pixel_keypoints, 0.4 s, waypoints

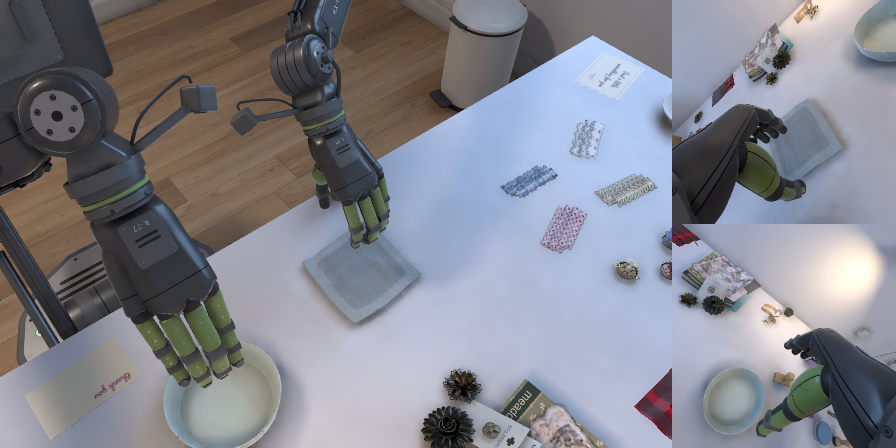R -134 89 575, 0 62 78, 61 62 -49, 96, tips 15 -12 123, 21 106 124, 4 106 125, -13 107 122, -28 104 102. L 8 -6 848, 1 62 78, -58 -64 51, 69, tips 15 -6 124, 21 -89 125, 4 -91 125, -12 -90 121, -28 -90 109. Camera 1484, -1 -62 -78

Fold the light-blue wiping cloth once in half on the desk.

R335525500334576500393700500 L502423524488483517518533526t500494500i500508500m500508500r500508500l500507500
